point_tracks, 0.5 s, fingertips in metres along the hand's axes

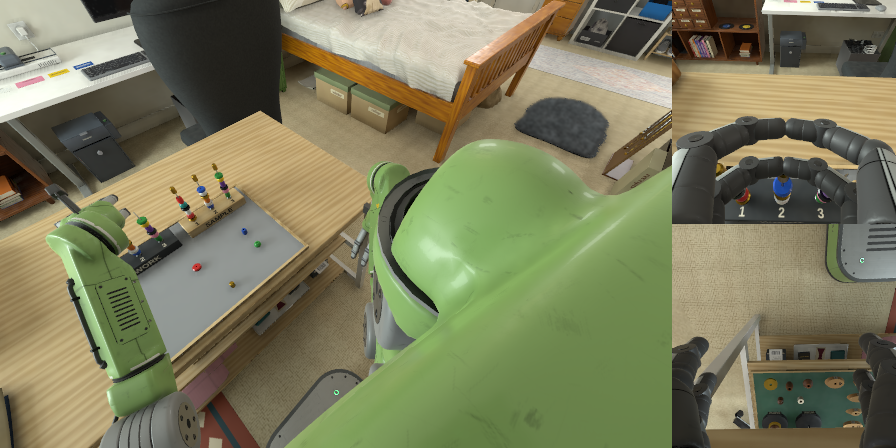R 115 55 797, 0 60 80, -68 59 -44, 126, tips 18 -74 147, 18 74 147, -18 74 147, -18 -74 147. L -538 -19 607, -63 -19 75, 68 -59 43, 0, tips 18 7 130, 18 -6 130, -18 -6 131, -18 6 130. Base. Camera 669, 0 -59 -81
0: (379.4, 216.5, 0.700)
1: (388.8, 226.8, 0.829)
2: (358.1, 257.5, 0.765)
3 thumb: (0.018, -0.074, 0.147)
4 index: (0.018, 0.074, 0.147)
5 middle: (-0.018, 0.074, 0.147)
6 ring: (-0.018, -0.074, 0.147)
10: (92.6, 224.7, 0.517)
11: (99.4, 212.0, 0.611)
12: (89.9, 217.1, 0.602)
13 thumb: (0.018, 0.007, 0.130)
14 index: (0.018, -0.006, 0.130)
15 middle: (-0.018, -0.006, 0.131)
16 ring: (-0.018, 0.006, 0.130)
base: (0.000, 0.000, 0.000)

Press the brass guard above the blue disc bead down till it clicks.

0: (379.2, 216.4, 0.701)
1: (388.6, 226.7, 0.829)
2: (357.8, 257.5, 0.765)
10: (96.4, 227.7, 0.525)
11: (102.9, 215.2, 0.620)
12: (93.5, 220.3, 0.611)
13 thumb: (0.018, 0.006, 0.129)
14 index: (0.018, -0.003, 0.129)
15 middle: (-0.018, -0.004, 0.129)
16 ring: (-0.018, 0.004, 0.129)
